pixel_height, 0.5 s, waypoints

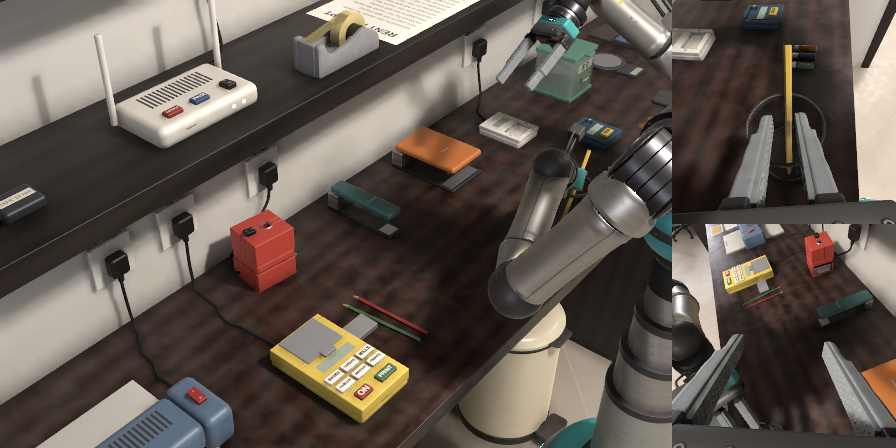R 325 779 1487, -63 59 -50, -43 28 86, 80. L 448 985 1446, 38 61 70, 88 1 -48, 22. Camera 1090, -1 60 80, 100 2 0

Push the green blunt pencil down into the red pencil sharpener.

R516079311 L553183132492472502500
